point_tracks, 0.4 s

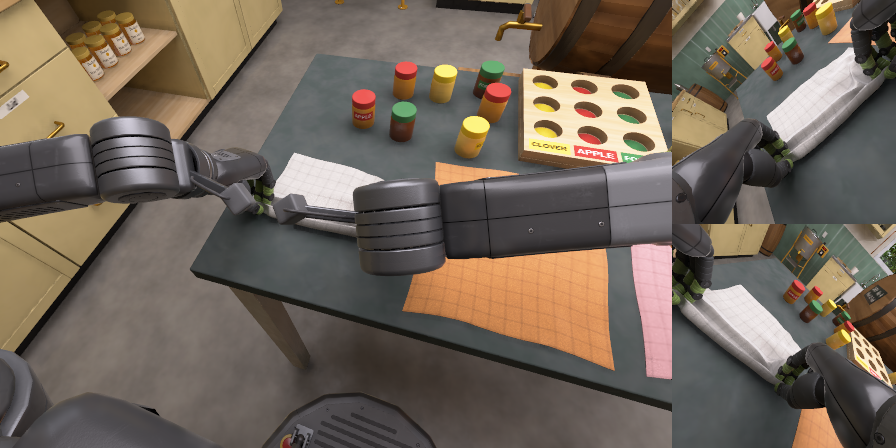R 67 21 487, 5 55 83, 20 -82 53, 0, tips 17 45 124, 24 58 126, 5 60 124, -13 55 122, -28 57 110. L -125 -27 532, 5 55 83, -45 76 -47, 0, tips 16 -45 123, 21 -60 124, 4 -56 125, -12 -54 122, -27 -56 110. Base. Head 20 48. Camera 437, -5 -55 -83
0: (386.6, 184.3, 0.387)
1: (379.3, 242.8, 0.482)
2: (381.0, 231.3, 0.493)
3: (0.017, 0.045, 0.124)
4: (0.024, 0.058, 0.126)
5: (0.005, 0.060, 0.124)
6: (-0.013, 0.055, 0.122)
7: (-0.028, 0.057, 0.110)
10: (234.6, 151.8, 0.432)
11: (253.7, 210.6, 0.528)
12: (260.7, 201.5, 0.537)
13: (0.016, -0.045, 0.123)
14: (0.021, -0.060, 0.124)
15: (0.004, -0.056, 0.125)
16: (-0.012, -0.054, 0.122)
17: (-0.027, -0.056, 0.110)
base: (0.000, 0.000, 0.000)
head: (0.348, 0.838)

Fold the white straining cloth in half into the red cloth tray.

0: (386.5, 185.4, 0.390)
1: (379.3, 243.6, 0.484)
2: (381.1, 232.2, 0.495)
3: (0.019, 0.074, 0.108)
4: (0.020, 0.039, 0.118)
5: (0.005, 0.055, 0.122)
10: (234.7, 152.4, 0.433)
11: (253.6, 211.2, 0.529)
12: (260.6, 202.1, 0.538)
13: (0.020, -0.071, 0.108)
14: (0.020, -0.045, 0.119)
15: (0.005, -0.048, 0.121)
head: (0.346, 0.839)
